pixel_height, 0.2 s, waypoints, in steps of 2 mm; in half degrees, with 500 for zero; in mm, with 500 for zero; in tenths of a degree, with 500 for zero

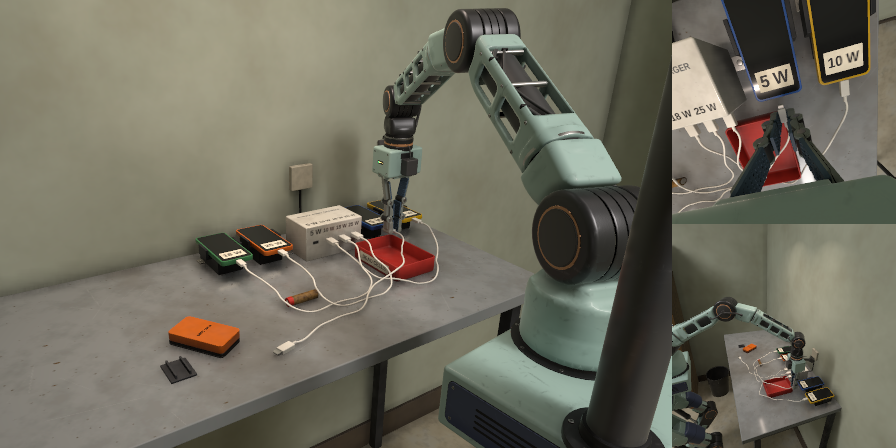R 143 455 1195, 0 100 1, 82 0 57, 11. Base. Camera 1316, 1 36 93, 100 -3 0

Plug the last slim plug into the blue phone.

R391223430500500500489
